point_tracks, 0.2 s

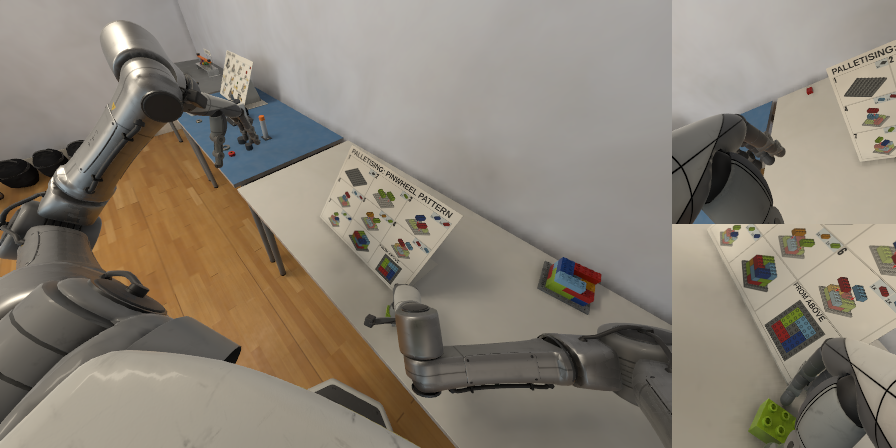R 165 246 641, 0 67 75, 27 -72 64, 25, tips 14 22 134, 16 80 135, 7 47 80, -11 44 72. L -240 -181 562, 0 67 75, -40 68 -61, 104, tips 9 10 133, 25 -112 135, 7 -113 135, -11 -113 131. Base. Camera 665, 0 -66 -75
0: (403.0, 291.6, 0.551)
1: (392.8, 318.3, 0.626)
2: (394.5, 302.9, 0.655)
3: (0.014, 0.022, 0.134)
4: (0.016, 0.080, 0.135)
5: (0.007, 0.047, 0.080)
6: (-0.011, 0.044, 0.072)
10: (219.0, 97.2, 0.473)
11: (219.6, 162.7, 0.524)
12: (253.1, 138.2, 0.600)
13: (0.009, 0.010, 0.133)
14: (0.025, -0.112, 0.135)
15: (0.007, -0.113, 0.135)
16: (-0.011, -0.113, 0.131)
base: (0.000, 0.000, 0.000)

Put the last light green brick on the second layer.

0: (403.0, 291.5, 0.551)
1: (392.9, 317.1, 0.628)
2: (394.4, 304.0, 0.653)
3: (0.015, 0.028, 0.134)
4: (0.016, 0.074, 0.135)
5: (0.006, 0.047, 0.080)
6: (-0.011, 0.043, 0.071)
10: (219.1, 97.2, 0.473)
11: (219.6, 162.7, 0.524)
12: (253.1, 138.2, 0.600)
